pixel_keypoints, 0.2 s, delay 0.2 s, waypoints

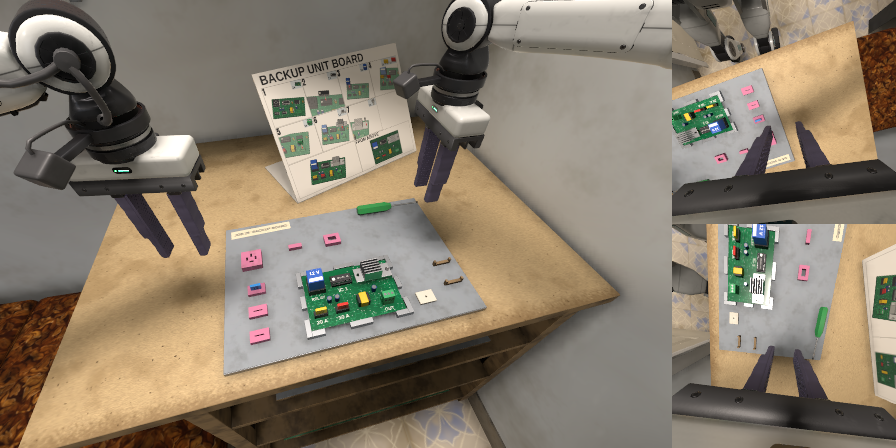R 169 -68 538, 0 69 72, -21 -70 68, 36. L -225 32 428, 0 70 72, -100 5 -4, 44. Base. Head -4 46. Camera 490, 0 -69 -72

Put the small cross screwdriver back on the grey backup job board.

done
